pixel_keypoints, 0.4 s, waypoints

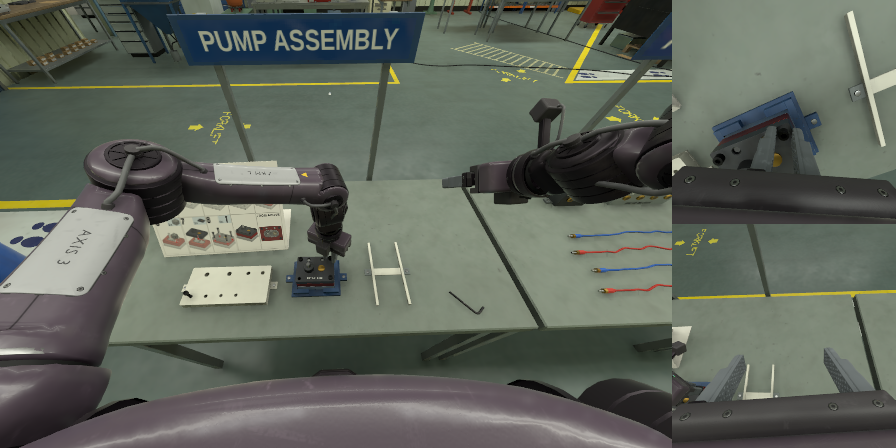R 279 -89 463, -8 -11 99, 99 -9 7, 92. L -18 98 675, 0 62 78, 89 36 -29, 18. Base. Camera 675, 0 -62 -78

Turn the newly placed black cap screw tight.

R686426500607438500658432500 L492512499499544515488550485 B500500500
